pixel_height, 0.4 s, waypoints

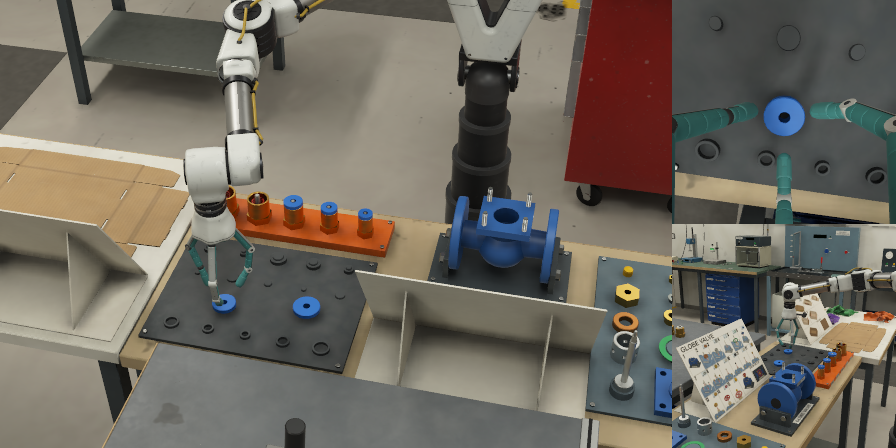R -250 1393 1454, 1 100 0, 83 -1 -55, 57, tips 0 -35 200, 30 18 200, -30 18 200. Base. Camera 1445, -1 65 76, 100 2 0

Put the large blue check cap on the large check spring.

R222302013499500501500t500500500i500501500m500500500 B500500500
